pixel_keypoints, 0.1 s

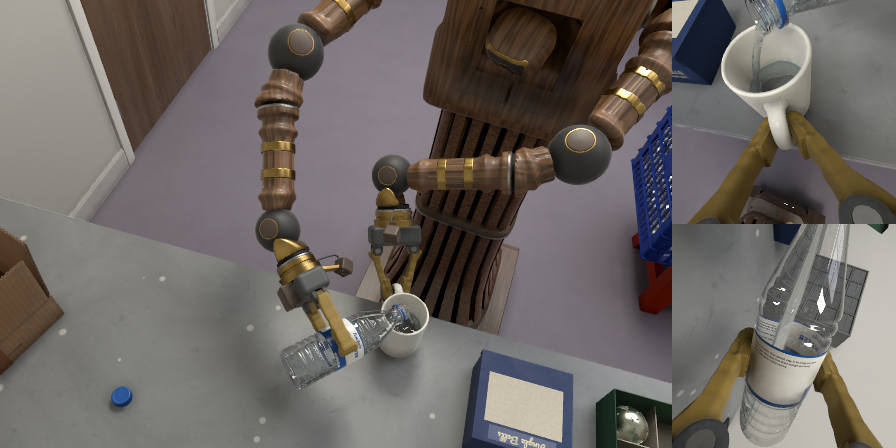R 5 188 817, 47 85 -24, 24 -38 -89, 56. L 107 123 958, 4 100 8, -99 5 -10, 6. Camera 888, 5 -61 -79

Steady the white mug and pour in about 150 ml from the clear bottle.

R465582510496688509505678512 L556501500552602501565601500
